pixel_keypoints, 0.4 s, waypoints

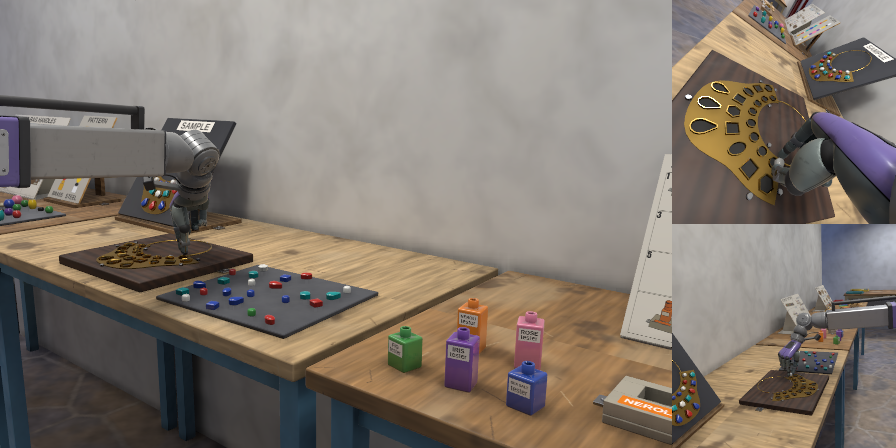R -313 45 1294, 0 98 21, -39 -19 90, 0, tips 15 37 122, 16 62 122, 6 35 83, -8 30 75, -17 31 67. Base. Camera 363, 0 -98 -21

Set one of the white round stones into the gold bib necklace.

R343450503347538500345534505t500503499i500497500m500500500r500500499l501500500
